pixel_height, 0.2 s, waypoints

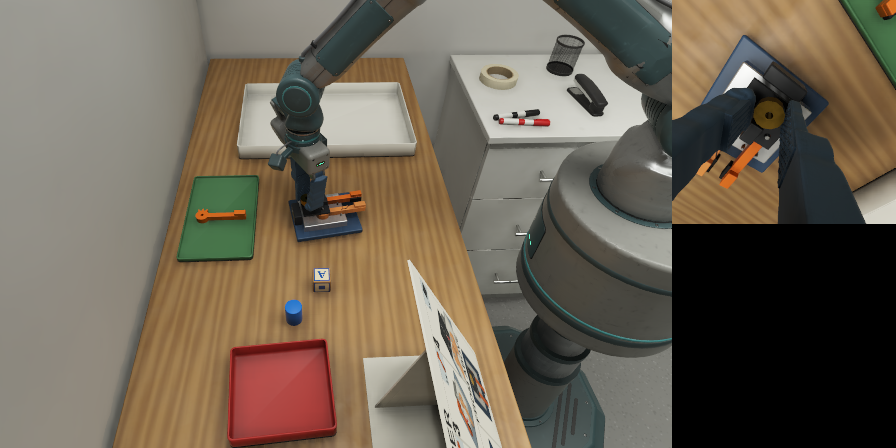R -48 670 716, 0 100 0, -56 0 83, 27. Base. Camera 736, 2 73 69, 100 -3 0

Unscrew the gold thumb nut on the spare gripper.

R304194066500501500487 B500500500
